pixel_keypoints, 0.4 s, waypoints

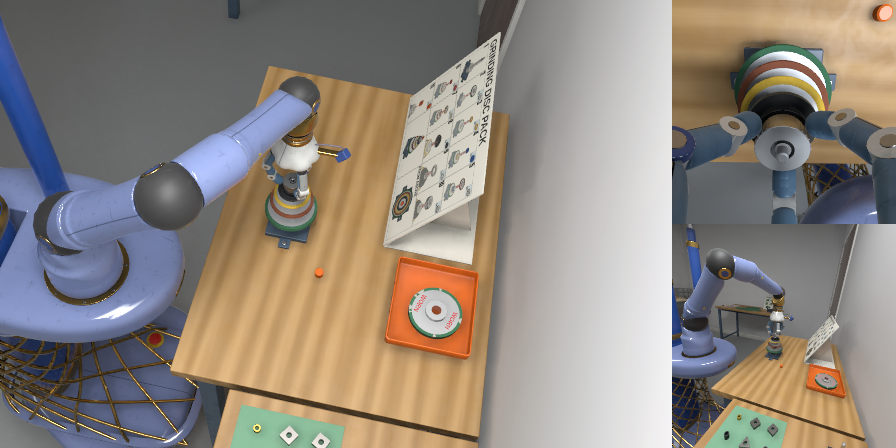R -84 -85 1504, -8 51 85, -64 63 -44, 37, tips 0 -26 147, 22 13 147, -24 14 147. Base. Camera 1402, 8 -51 -86

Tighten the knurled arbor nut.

R459381500464427497451443503t500514494i481489491m518490491
